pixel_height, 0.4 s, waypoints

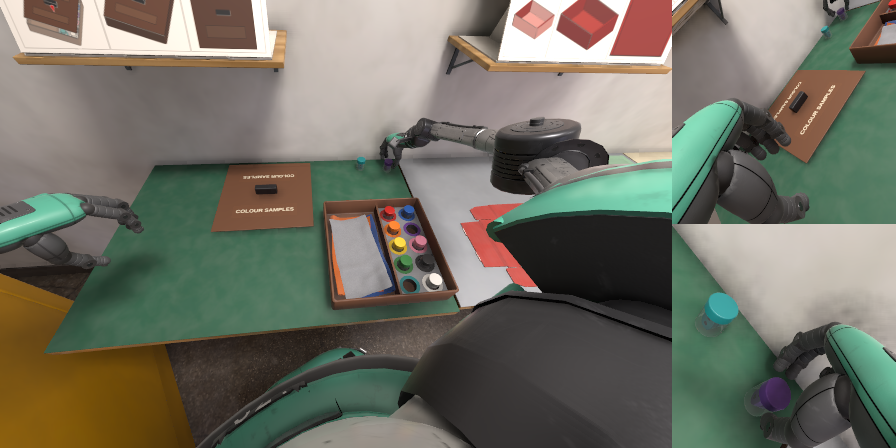R 224 514 698, 2 99 10, -43 -8 90, 43, tips 15 18 124, 24 75 125, 7 76 125, -10 40 66, -21 39 59. L -348 331 200, 11 97 21, -44 24 -87, 50, tips 15 -14 124, 21 -79 126, 4 -79 125, -13 -79 122, -28 -82 109. Base. Head -30 48. Camera 559, 4 80 61, 100 -5 0

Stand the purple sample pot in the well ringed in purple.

R388159045500500500486t500506500i500493500m500491500r500500500l500500500 L116242227500500500501t500500500i500500500m500500500r500500500l500500500 B500500500 E501500
